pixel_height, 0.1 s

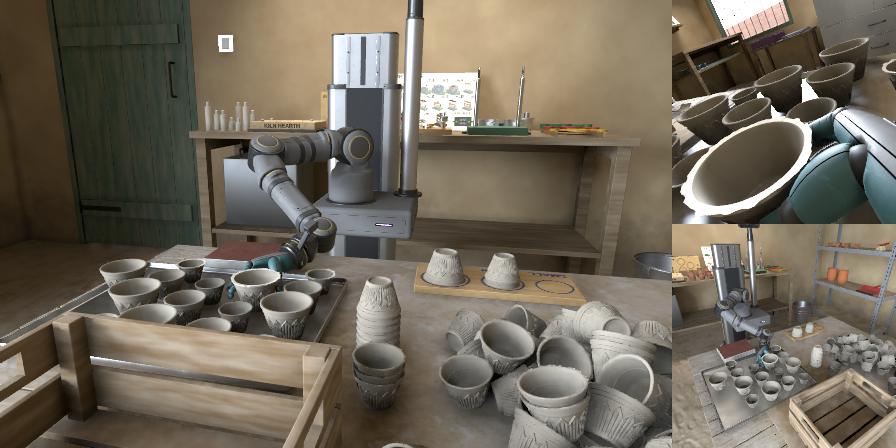R -154 346 825, -8 41 -91, -100 0 9, 80, tips 13 -8 104, 18 83 106, 4 87 106. Base. Camera 379, 0 25 97, 100 0 0

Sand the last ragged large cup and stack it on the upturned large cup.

R254290033500500500489t500507501i500500499m500496500 B500500500
